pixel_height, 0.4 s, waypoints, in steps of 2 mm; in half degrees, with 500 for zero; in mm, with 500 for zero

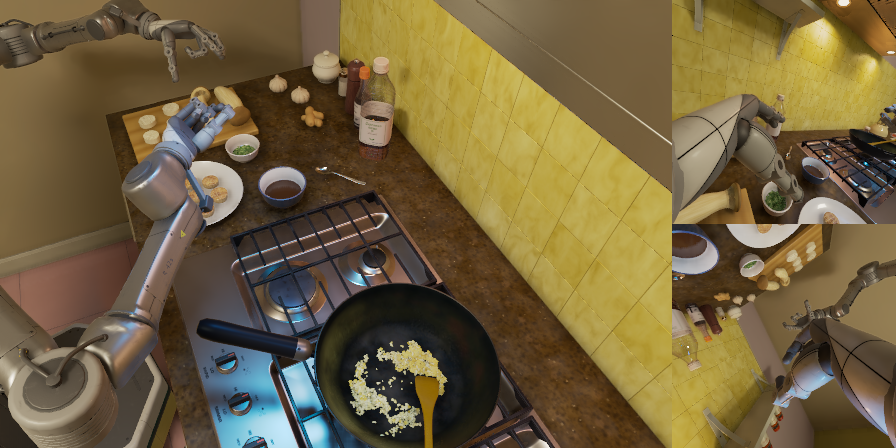R -202 566 781, 67 -29 68, -56 40 72, 11, tips 16 31 122, 18 70 124, 7 47 80, -11 44 72. L -326 652 1063, 44 53 -72, -89 34 -29, 104, tips 9 10 133, 26 -112 135, 6 -113 135, -11 -43 71. Camera 1814, 1 76 65, 100 -1 0

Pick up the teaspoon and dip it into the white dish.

R253116604502522549501t500500500i500500500m500500501r500500500 L195063581500500500500t500500500i500500500r500500500
